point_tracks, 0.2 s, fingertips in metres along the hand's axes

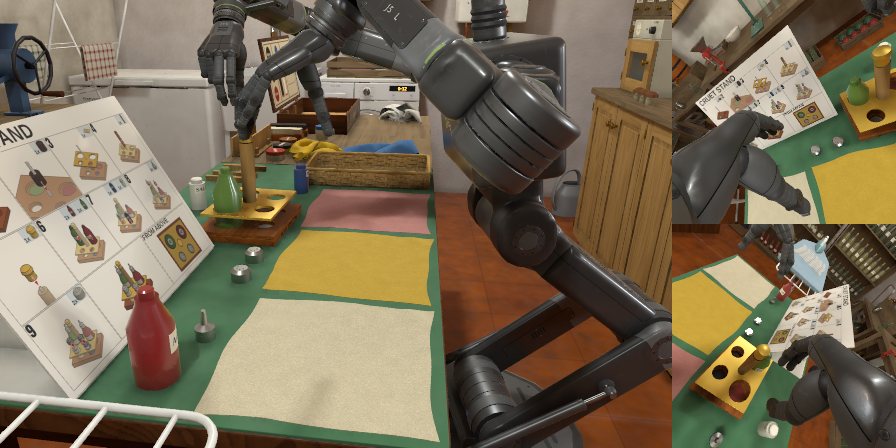R -196 -246 1034, 3 93 35, -12 36 -93, 48, tips 16 16 124, 24 79 125, 6 80 125, -10 40 64, -22 39 58. L -70 -136 772, 0 93 36, 100 -1 2, 96, tips 15 12 123, 21 -106 124, 4 -106 125, -13 -107 122, -28 -104 102. Base. Camera 385, 0 -93 -36
0: (226.7, 28.4, 0.991)
1: (238.3, 92.4, 1.066)
2: (227.6, 97.3, 1.002)
3 thumb: (0.016, 0.016, 0.124)
4 index: (0.024, 0.079, 0.125)
5 middle: (0.006, 0.080, 0.125)
6 ring: (-0.010, 0.040, 0.064)
7 little: (-0.022, 0.039, 0.058)
10: (282.9, 39.3, 0.728)
11: (326.7, 127.4, 0.773)
12: (245.6, 128.1, 0.770)
13 thumb: (0.015, 0.012, 0.123)
14 index: (0.021, -0.106, 0.124)
15 middle: (0.004, -0.106, 0.125)
16 ring: (-0.013, -0.107, 0.122)
17 little: (-0.028, -0.104, 0.102)
base: (0.000, 0.000, 0.000)

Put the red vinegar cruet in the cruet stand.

0: (242.3, 32.7, 1.026)
1: (249.1, 94.0, 1.104)
2: (237.8, 99.4, 1.036)
3 thumb: (0.015, 0.013, 0.124)
4 index: (0.024, 0.081, 0.125)
5 middle: (0.006, 0.082, 0.125)
6 ring: (-0.010, 0.040, 0.066)
7 little: (-0.021, 0.039, 0.060)
10: (282.8, 39.2, 0.728)
11: (326.6, 127.2, 0.773)
12: (245.5, 128.0, 0.770)
